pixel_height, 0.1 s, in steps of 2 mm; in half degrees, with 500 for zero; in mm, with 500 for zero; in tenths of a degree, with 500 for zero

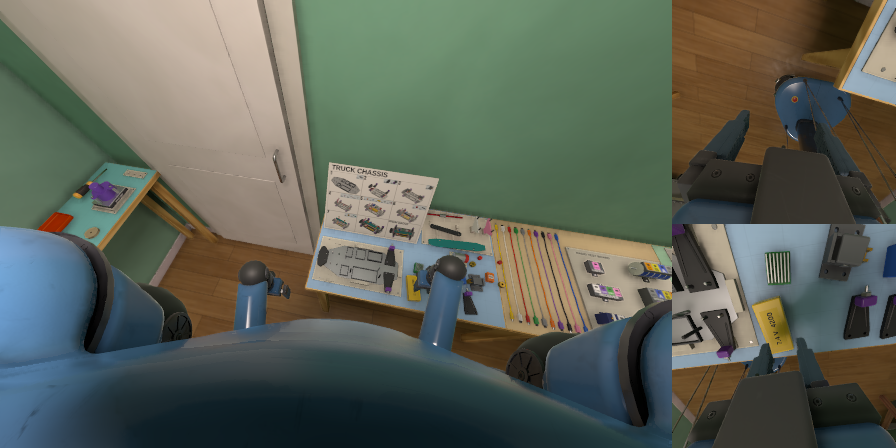R 316 827 202, -1 100 0, 99 1 -16, 36. L -224 823 185, 0 100 0, 99 0 -11, 94. Base. Camera 1727, 0 87 50, 100 0 0

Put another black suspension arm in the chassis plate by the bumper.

R438287450500500499500 L273292452 B500500500
